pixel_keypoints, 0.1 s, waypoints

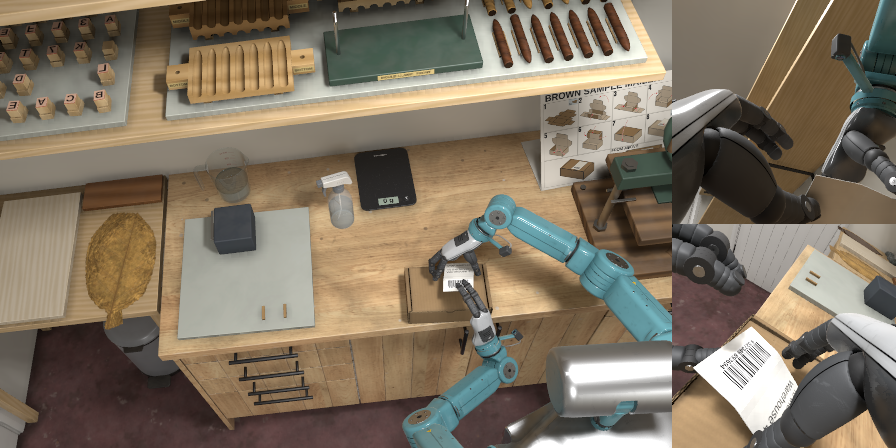R 313 129 1723, 11 72 69, -99 8 8, 95, tips 15 -8 124, 21 102 125, 4 102 126. L 318 163 1645, -45 -80 40, 19 36 91, 52, tips 15 -12 125, 22 -80 125, 4 -79 125. Base. Camera 1676, -8 -53 -84

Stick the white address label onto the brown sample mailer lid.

R619524500643570500594575501t500500501i500500500m500500500 L652658500626601498626591502t500500499i500500500m500501500 B500500500
